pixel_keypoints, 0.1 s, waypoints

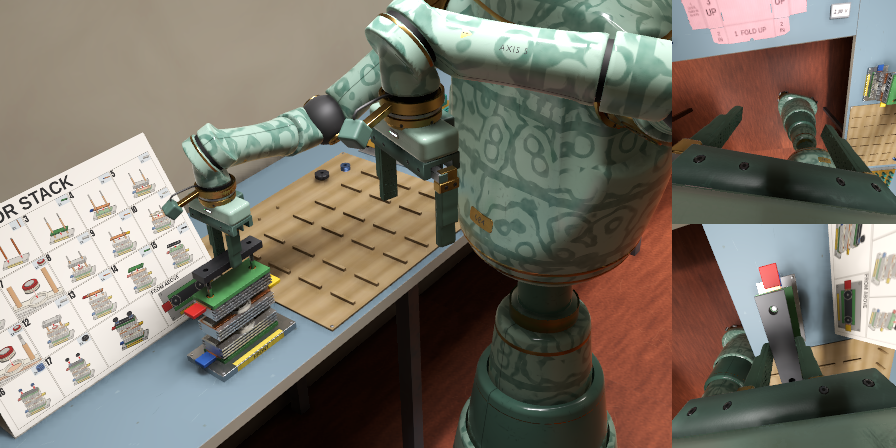R -191 56 1552, 7 84 54, -75 -31 58, 32. L 92 -15 1013, 8 84 54, -47 -45 76, 110. Base. Camera 1068, -8 -84 -54

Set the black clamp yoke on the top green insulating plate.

R383472506400564508384552504 L576338501550445500611518500 B500500500
